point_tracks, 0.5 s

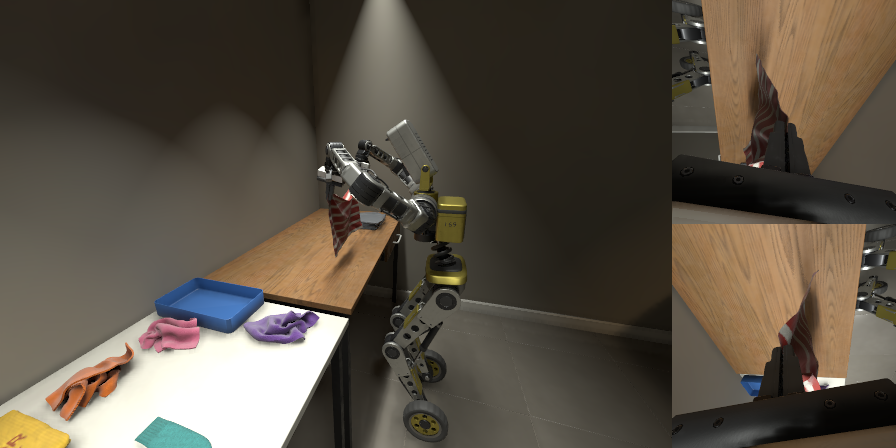R 94 -218 1514, -29 95 13, 91 32 -25, 2. L -29 -117 1198, -12 80 59, -91 -32 25, 2. Base. Camera 1430, -3 -96 -29
0: (359.2, 161.1, 1.499)
1: (350.6, 182.1, 1.517)
2: (354.3, 183.3, 1.512)
10: (331.4, 170.3, 1.127)
11: (326.0, 195.0, 1.201)
12: (330.6, 196.5, 1.195)
base: (0.000, 0.000, 0.000)

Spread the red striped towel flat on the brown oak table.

0: (350.1, 162.8, 1.524)
1: (340.4, 182.9, 1.541)
2: (343.9, 184.2, 1.536)
10: (319.2, 171.5, 1.139)
11: (313.4, 195.0, 1.216)
12: (317.5, 196.7, 1.211)
